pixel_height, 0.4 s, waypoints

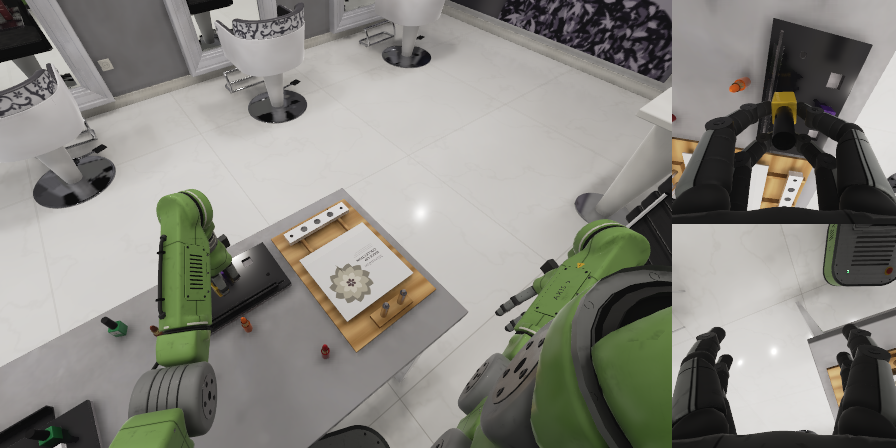R 444 688 291, 0 100 0, -96 0 -27, 126, tips 18 -74 147, 18 74 147, -18 74 147, -18 -74 147. L -275 706 377, 1 100 -1, -73 1 68, 21, tips 18 18 146, 18 -19 147, -18 -6 146, -18 6 146. Base. Head -15 52. Camera 838, 0 79 61, 100 0 0

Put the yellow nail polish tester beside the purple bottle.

R533309150500501500500 L202268107501520501485t500491497i500515495m500512494r500488494 B500499500
